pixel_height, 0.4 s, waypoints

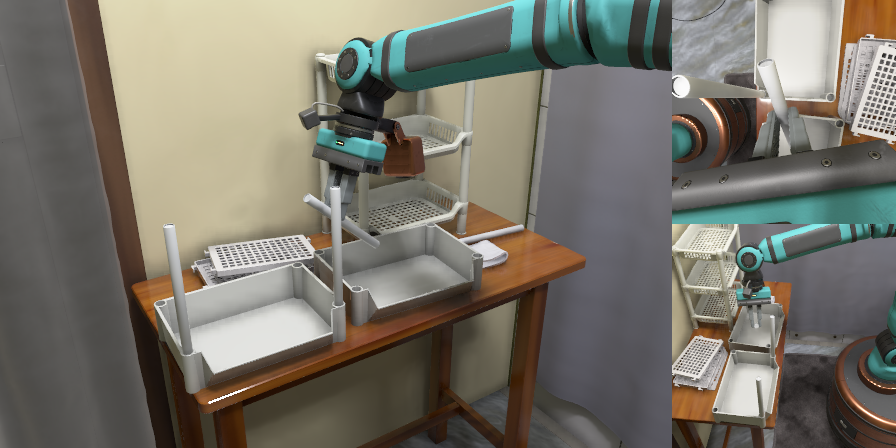R -13 402 919, -26 93 -25, -69 0 72, 13. Camera 598, -1 42 91, 100 3 0

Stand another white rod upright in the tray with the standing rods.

R236205233456486541487
